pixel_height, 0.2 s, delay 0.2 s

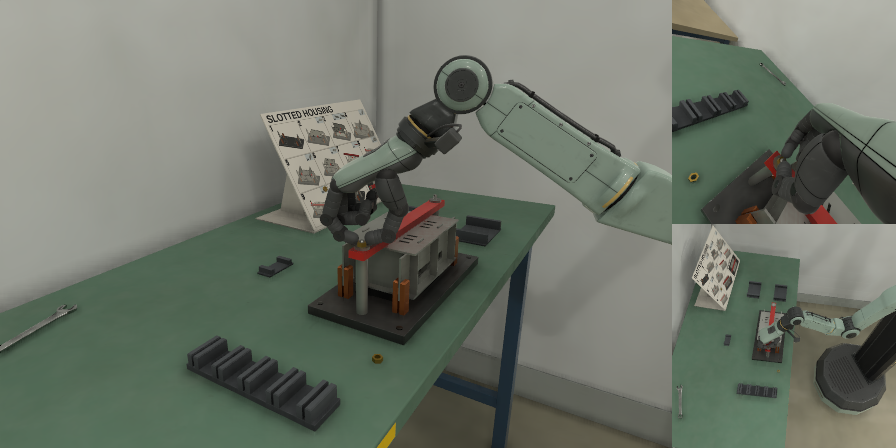R 32 264 656, -4 100 1, -97 -4 24, 0, tips 21 42 128, 24 68 131, 8 53 84, -13 49 75. Base. Camera 390, -1 33 94, 100 2 0

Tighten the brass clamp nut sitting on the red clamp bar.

R361244125501519499500t502511495i502490494m500500498r500500499 B500500500
